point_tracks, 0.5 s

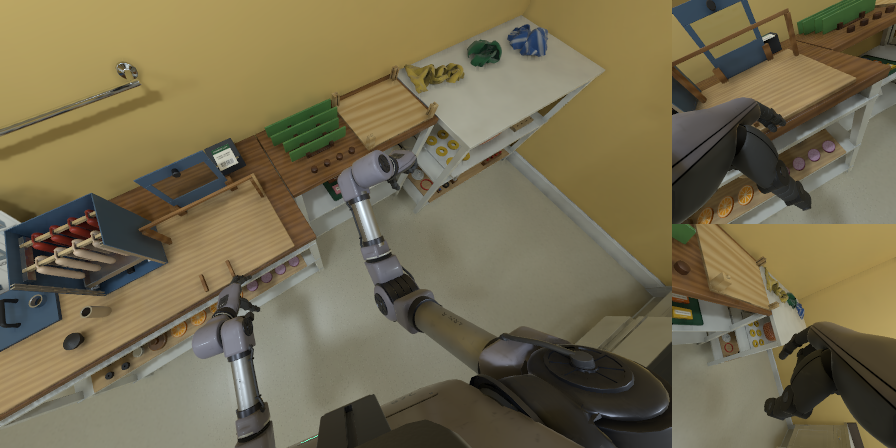R 209 -151 715, 47 39 79, 40 -89 19, 40, tips 15 9 124, 24 84 126, 5 44 74, -11 40 66, -27 38 59. L -292 241 774, 25 25 94, 45 83 -34, 96, tips 15 10 123, 26 -104 125, 5 -105 125, -11 -40 66, -27 -38 59. Base. Camera 838, 0 -36 -93
0: (390.0, 151.6, 0.620)
1: (397.2, 183.7, 0.710)
2: (403.7, 167.7, 0.721)
3: (0.015, 0.009, 0.124)
4: (0.024, 0.084, 0.126)
5: (0.005, 0.044, 0.074)
6: (-0.011, 0.040, 0.066)
7: (-0.027, 0.038, 0.059)
10: (226.2, 294.5, 0.662)
11: (256.2, 308.7, 0.755)
12: (245.3, 277.4, 0.794)
13: (0.015, 0.010, 0.123)
14: (0.026, -0.104, 0.125)
15: (0.005, -0.105, 0.125)
16: (-0.011, -0.040, 0.066)
17: (-0.027, -0.038, 0.059)
base: (0.000, 0.000, 0.000)

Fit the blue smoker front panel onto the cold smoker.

0: (389.9, 151.6, 0.620)
1: (397.1, 183.6, 0.710)
2: (403.6, 167.6, 0.721)
3: (0.015, 0.008, 0.124)
4: (0.023, 0.083, 0.126)
5: (0.005, 0.043, 0.074)
10: (206.0, 267.0, 0.618)
11: (237.0, 281.0, 0.718)
12: (229.1, 259.0, 0.744)
13: (0.015, -0.011, 0.124)
14: (0.024, -0.084, 0.126)
15: (0.005, -0.085, 0.125)
16: (-0.011, -0.040, 0.065)
